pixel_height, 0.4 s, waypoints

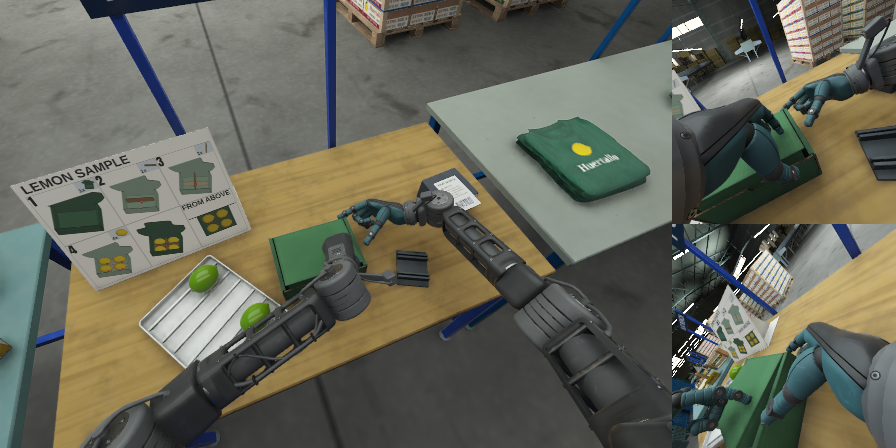R 46 654 422, -79 18 -59, -56 19 81, 70, tips 15 -12 123, 15 102 125, 6 43 74, -10 40 66. L 33 634 318, 18 96 19, 27 14 -95, 39, tips 15 -12 124, 15 -89 125, 6 -44 74, -10 -40 66. Camera 728, 0 83 55, 100 0 0

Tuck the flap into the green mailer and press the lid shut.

R363218094536488490501t500501500i500503499m500500500r500500500 L349262084475500491496t500501500i500510500m500500500r500499500
